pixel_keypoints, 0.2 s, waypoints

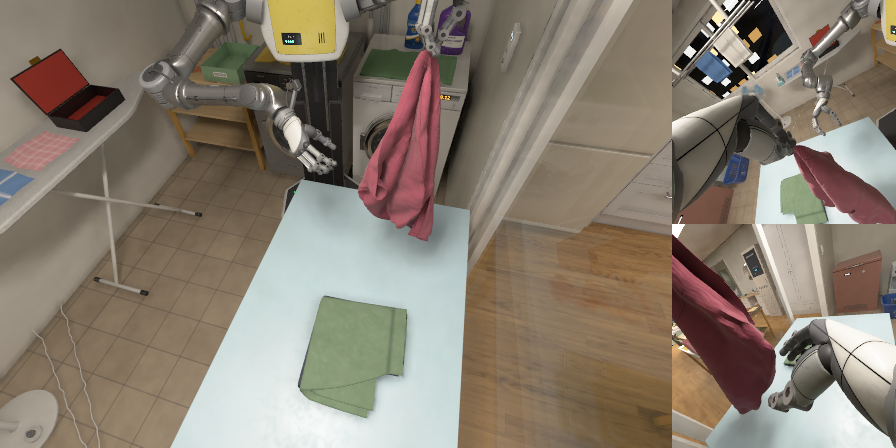R -13 -196 910, 84 37 40, -6 80 -60, 64, tips 12 11 134, 25 91 136, 6 91 135, -11 92 131. L 175 -321 576, -5 61 79, 100 7 1, 0, tips 18 -48 134, 27 -57 137, 5 -48 132, -11 -51 131. Base. Camera 986, -4 -61 -80

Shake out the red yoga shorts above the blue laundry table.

R457365500495380503494411497t500499500i500500500m500501500r500500500 L620120500t504467482i492526488m500503498r500499500 B500500500
